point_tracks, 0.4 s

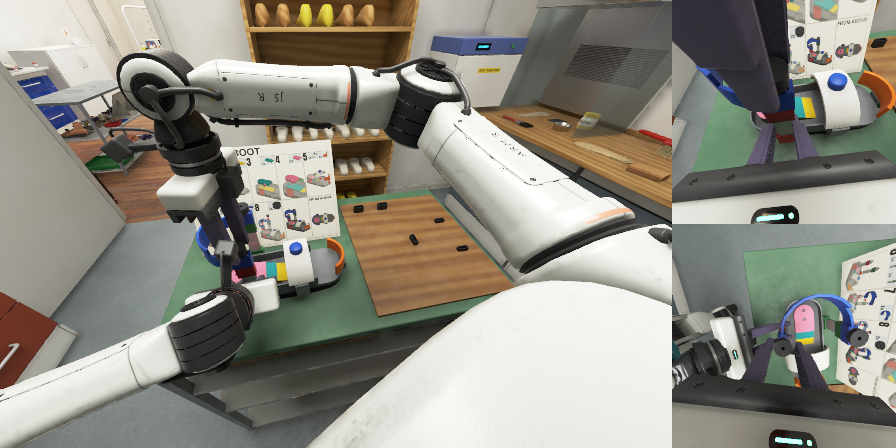R -183 44 413, 0 74 67, 3 -67 74, 40. L -185 131 498, -18 5 98, 97 -17 19, 27. Base. Head -35 42. Camera 523, 0 -75 -67
0: (211.5, 192.7, 0.333)
1: (229.5, 259.8, 0.391)
2: (241.2, 235.3, 0.435)
10: (239.0, 296.3, 0.380)
11: (262.9, 279.6, 0.502)
12: (240.8, 284.2, 0.493)
base: (0.000, 0.000, 0.000)
head: (-0.606, 0.730)

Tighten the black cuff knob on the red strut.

0: (212.3, 192.7, 0.333)
1: (246.0, 254.6, 0.400)
2: (226.6, 239.6, 0.427)
10: (239.2, 296.3, 0.380)
11: (256.7, 281.0, 0.499)
12: (247.4, 283.0, 0.496)
head: (-0.603, 0.730)
